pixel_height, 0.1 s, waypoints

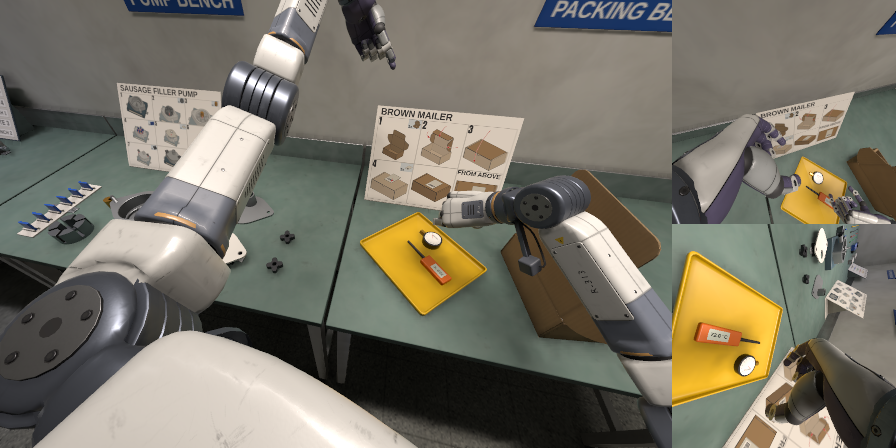R 288 431 407, 31 73 61, -95 23 20, 43, tips 15 7 124, 15 87 125, 7 44 74, -10 40 66, -22 39 59. L 122 155 637, 50 72 -48, -24 -42 -87, 32, tips 15 -14 125, 15 -80 125, 6 -43 74, -10 -40 66, -21 -39 60. Base. Head 34 47. Camera 580, 0 74 68, 100 0 0

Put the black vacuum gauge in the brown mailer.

R440219110490503514503t500498500i500502500m500500499l500500500 L390059425500500500499t500500500i500501500m501500500r500499500l500500500 B500500501
